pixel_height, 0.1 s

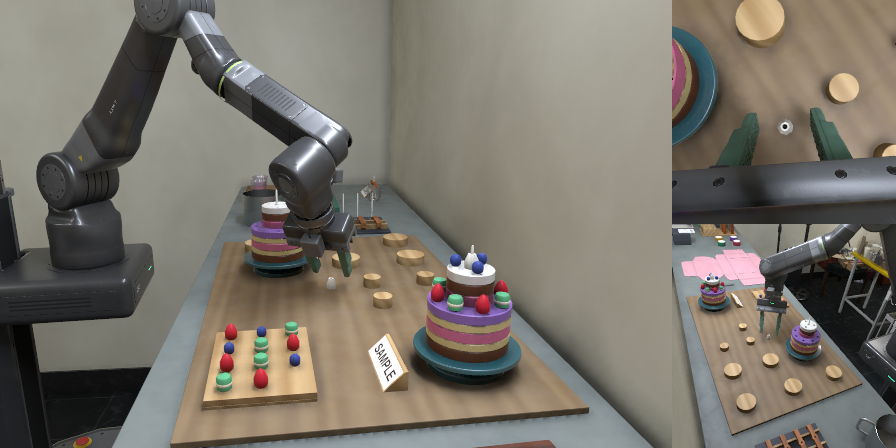R -9 308 878, 20 85 49, 93 0 -37, 50. Base. Camera 357, 0 25 97, 100 0 0

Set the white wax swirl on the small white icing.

R330275032500500500479 B500500500
